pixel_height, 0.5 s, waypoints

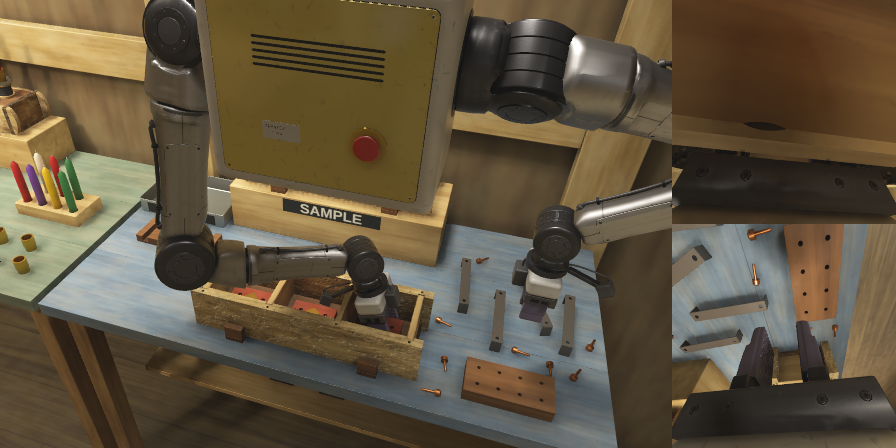R 377 700 688, 0 100 1, -29 1 -96, 27. L 122 828 758, 33 94 -10, 29 0 96, 51. Base. Camera 888, 1 60 80, 100 -2 0

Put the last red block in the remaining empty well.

R531306188 L383328044500500500490 B500500500
